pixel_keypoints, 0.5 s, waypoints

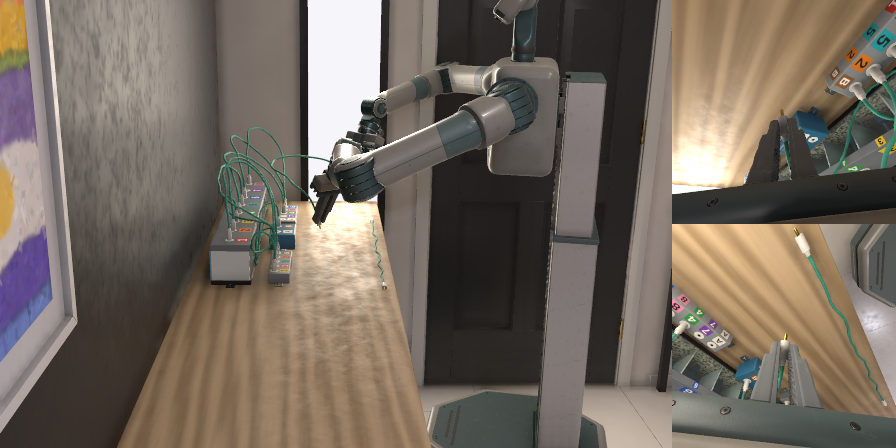R 51 -136 2766, -29 96 -5, 76 19 -63, 12. L -49 -18 2504, -31 70 65, -81 16 -56, 12. Base. Camera 827, 1 -96 -29

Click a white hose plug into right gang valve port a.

R512390500487429498489431499 L486464527459490527463487525 B500500500
